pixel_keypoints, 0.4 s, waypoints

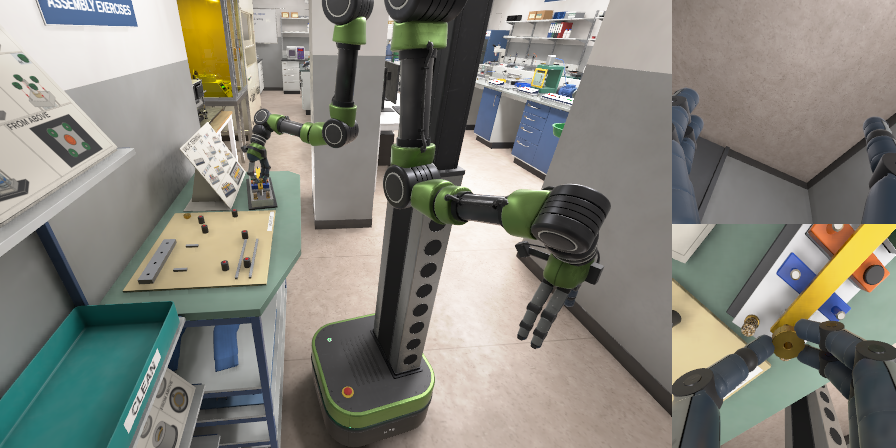R -319 -188 1367, -2 86 51, 50 -43 75, 15, tips 0 -16 145, 12 17 146, -12 17 146. L 391 169 596, 4 88 47, 81 -30 50, 126, tips 0 75 145, 12 -74 147, -12 -74 147. Base. Camera 649, 2 -86 -51

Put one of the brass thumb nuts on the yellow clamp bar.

R420393504421436508425433500t500510496i500490496m500490496 L732555500 B500500500
